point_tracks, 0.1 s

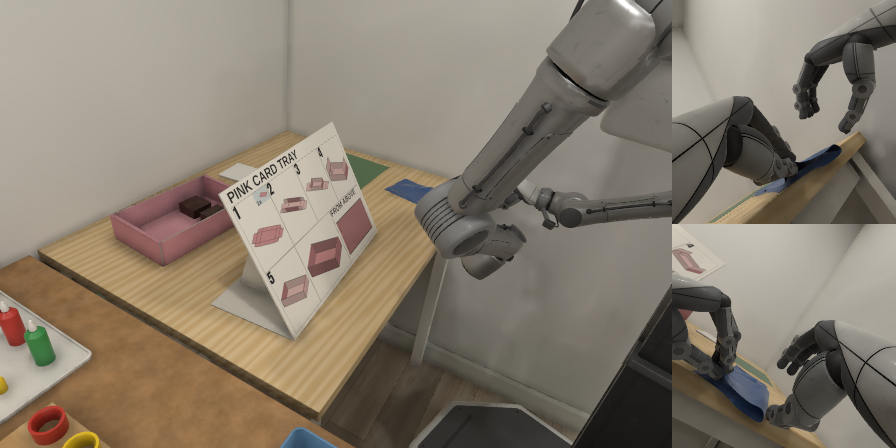R 408 -82 1254, -72 23 65, -45 -87 -19, 49, tips 13 18 134, 25 83 135, 6 84 135, -11 84 131. L 335 -38 1224, -9 -6 99, -3 100 5, 0, tips 17 -41 135, 21 -55 136, 7 -53 136, -12 -52 131. Base. Camera 630, 7 -84 -54
0: (522.7, 181.7, 1.176)
1: (484.8, 204.9, 1.260)
2: (475.3, 183.0, 1.247)
3: (0.013, 0.018, 0.134)
4: (0.025, 0.083, 0.135)
5: (0.006, 0.084, 0.135)
6: (-0.011, 0.084, 0.131)
10: (474.5, 210.5, 1.105)
11: (456.7, 213.0, 1.224)
12: (457.0, 205.7, 1.223)
13: (0.017, -0.041, 0.135)
14: (0.021, -0.055, 0.136)
15: (0.007, -0.053, 0.136)
16: (-0.012, -0.052, 0.131)
base: (0.000, 0.000, 0.000)

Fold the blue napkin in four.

0: (522.7, 192.9, 1.186)
1: (483.2, 212.8, 1.271)
2: (475.4, 190.6, 1.254)
6: (-0.011, 0.083, 0.131)
10: (474.5, 210.5, 1.104)
11: (456.7, 213.0, 1.224)
12: (457.0, 205.7, 1.223)
13: (0.020, -0.067, 0.125)
14: (0.021, -0.040, 0.130)
15: (0.006, -0.044, 0.132)
